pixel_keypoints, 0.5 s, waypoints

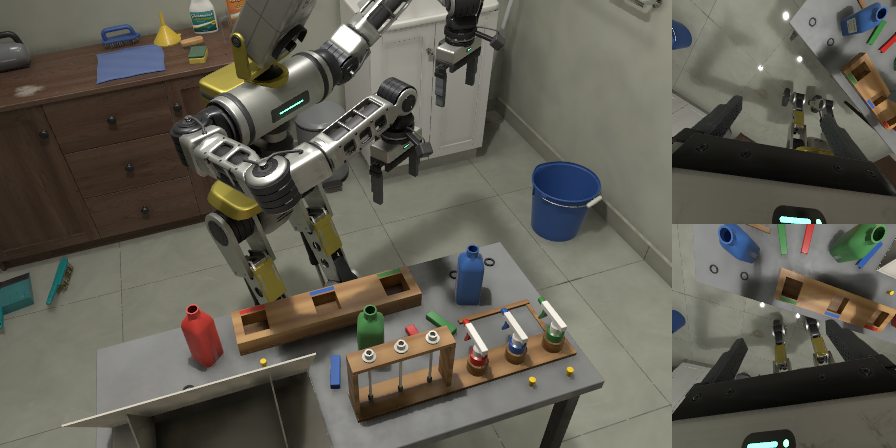R 128 -85 1254, 6 74 67, -67 52 -52, 110. L 277 -310 1365, 6 74 67, -67 53 -52, 110. Base. Camera 1101, -6 -74 -67

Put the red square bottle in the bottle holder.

R559368500 L622226500 B545493330
